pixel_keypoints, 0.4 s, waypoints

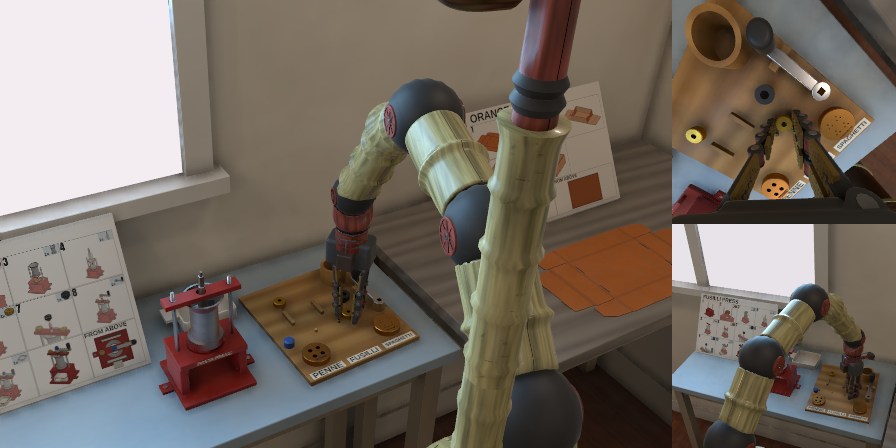R 25 175 1699, -3 84 54, 95 19 -24, 26. Camera 1118, 3 -83 -55

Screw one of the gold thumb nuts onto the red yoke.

R513552498507621497516624500
